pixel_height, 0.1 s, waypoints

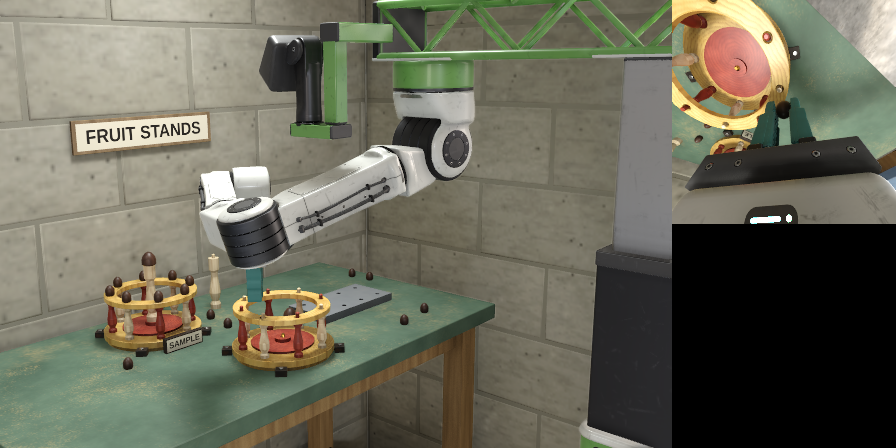R -172 461 1473, 0 100 0, 1 0 -100, 19. Base. Camera 625, 0 21 98, 100 1 0

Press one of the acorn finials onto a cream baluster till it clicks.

R259293162501500499481 B500501500
